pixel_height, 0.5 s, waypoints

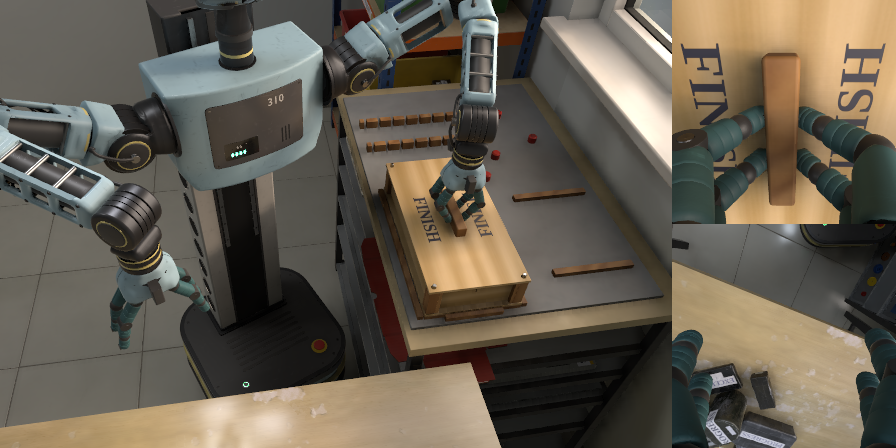R -262 774 535, 0 100 0, 85 0 53, 112, tips 19 -66 131, 19 66 131, -19 66 131, -19 -66 131. L 262 864 866, -2 100 -1, 99 2 15, 15, tips 18 14 130, 19 -17 130, -19 -17 130, -19 14 130. Base. Camera 980, 1 72 69, 100 -2 0

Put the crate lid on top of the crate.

R159313206 L454204131500500500504t500503500i500497500m500497500r500503500 B500500500
